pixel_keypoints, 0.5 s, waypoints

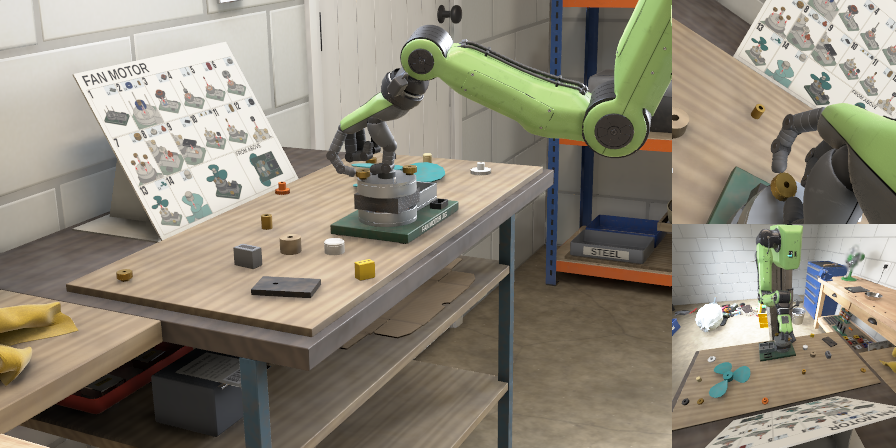R 44 -72 1588, 3 96 29, -83 -13 55, 5, tips 7 32 106, 30 61 108, 6 44 70, -10 42 62. Base. Camera 491, -4 -96 -29

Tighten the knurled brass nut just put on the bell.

R525317501533431502522430500t507505499i494494498m500500499r500500500 B500500500
